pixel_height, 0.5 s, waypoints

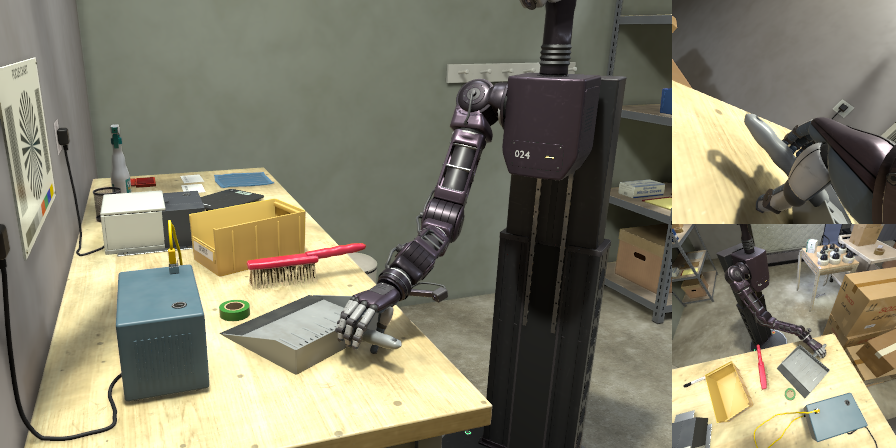R 48 523 946, -35 85 -39, -53 -52 -67, 60, tips 13 0 105, 19 73 106, 4 71 106, -12 76 102, -25 73 92. Camera 556, 0 30 95, 100 0 0

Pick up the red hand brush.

R363344032500500500506t500500499i500506500m500508500r501503500l501506498
